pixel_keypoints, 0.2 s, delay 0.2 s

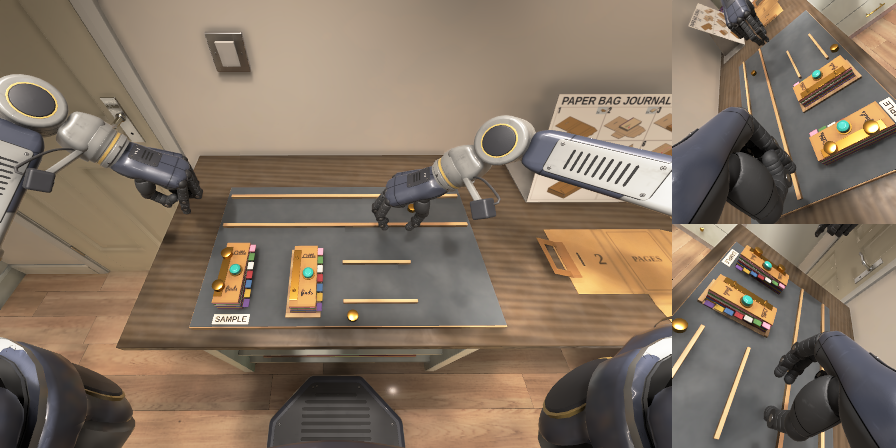R 126 -1 555, 0 59 81, -99 -14 9, 33, tips 16 22 125, 23 71 125, 7 71 126, -10 40 66, -21 39 59. L -294 -31 528, 0 59 81, -100 7 -6, 0, tips 21 -44 80, 17 -47 124, 6 -44 74, -10 -40 66, -22 -39 59. Base. Head 0 54. Camera 1479, 0 -58 -81

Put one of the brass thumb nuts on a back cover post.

R578424553576489542554481546t500500500i500500500m500501500r500500500l500500500 L316404500t501500501i500499501m500500500r500500500l500501501 B500500500
